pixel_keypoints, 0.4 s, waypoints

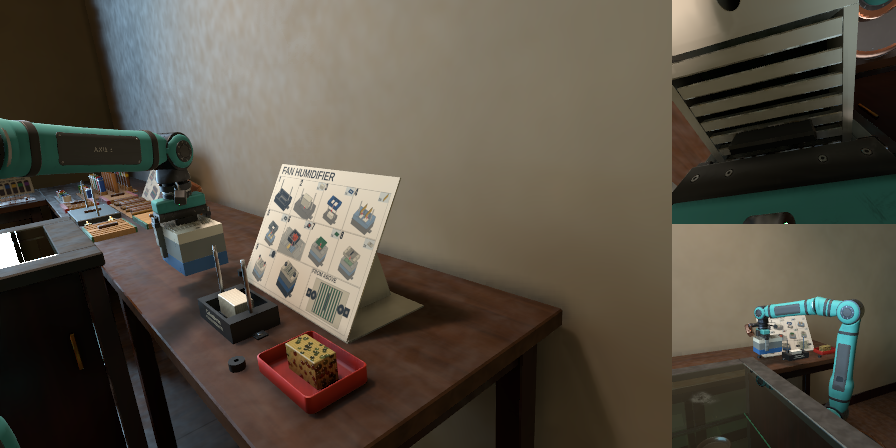R -354 52 1049, 10 96 27, -79 24 -57, 100. Camera 407, -10 -96 -27

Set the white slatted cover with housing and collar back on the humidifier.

R345390411378464413330480413
